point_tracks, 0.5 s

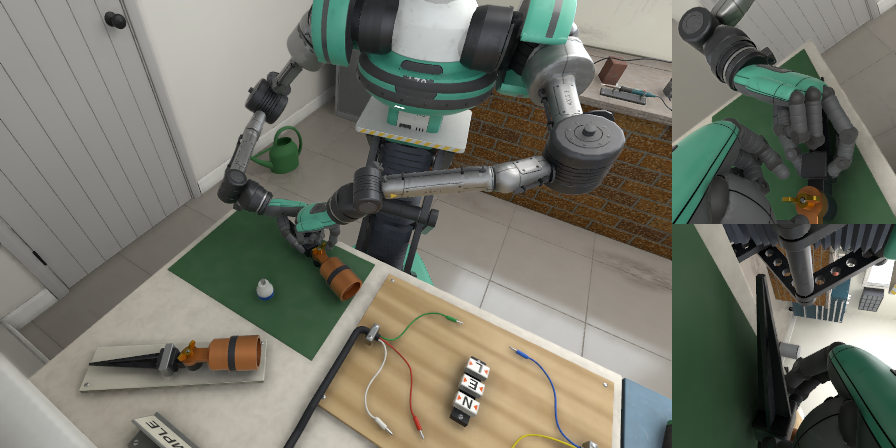R -65 48 833, 46 89 1, 80 -42 43, 27, tips 14 24 124, 22 67 125, 6 67 125, -10 43 56, -22 42 51. L -40 39 769, -2 71 71, 91 30 -27, 22, tips 15 -21 124, 15 -72 125, 6 -44 74, -9 -40 66, -21 -39 60. Base. Camera 1481, 3 -69 -72
0: (285.0, 198.8, 0.832)
1: (299.9, 247.5, 0.823)
2: (316.2, 238.7, 0.844)
3: (0.014, 0.024, 0.124)
4: (0.022, 0.067, 0.125)
5: (0.006, 0.067, 0.125)
6: (-0.010, 0.043, 0.056)
7: (-0.022, 0.042, 0.051)
10: (316.2, 199.9, 0.684)
11: (325.6, 243.6, 0.763)
12: (308.7, 237.7, 0.775)
13: (0.015, -0.021, 0.124)
14: (0.015, -0.072, 0.125)
15: (0.006, -0.044, 0.074)
16: (-0.009, -0.040, 0.066)
17: (-0.021, -0.039, 0.060)
base: (0.000, 0.000, 0.000)

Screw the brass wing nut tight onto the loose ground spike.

0: (284.8, 200.1, 0.833)
1: (302.2, 247.3, 0.828)
2: (313.4, 241.3, 0.842)
3: (0.021, 0.065, 0.107)
4: (0.021, 0.046, 0.117)
5: (0.005, 0.045, 0.115)
6: (-0.010, 0.043, 0.055)
10: (315.7, 200.0, 0.684)
11: (325.7, 237.5, 0.776)
12: (308.0, 242.6, 0.764)
16: (-0.010, -0.040, 0.066)
17: (-0.021, -0.039, 0.059)
